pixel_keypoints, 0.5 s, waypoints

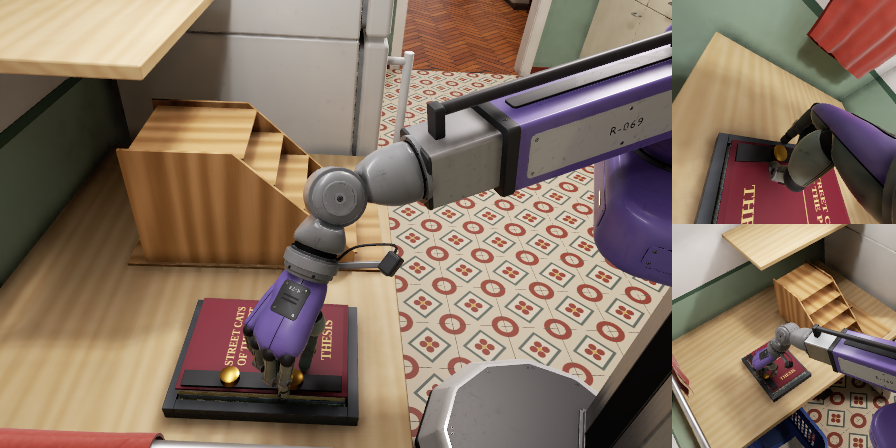R -52 188 593, -4 79 62, -49 52 -70, 14, tips 15 24 121, 15 71 123, 6 36 86, -8 32 78, -18 32 70. Base. Camera 576, 4 -79 -62

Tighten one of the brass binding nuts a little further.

R444608475453697478442725480t500500500i500500500m500500500r500500499l500500501 B500500500
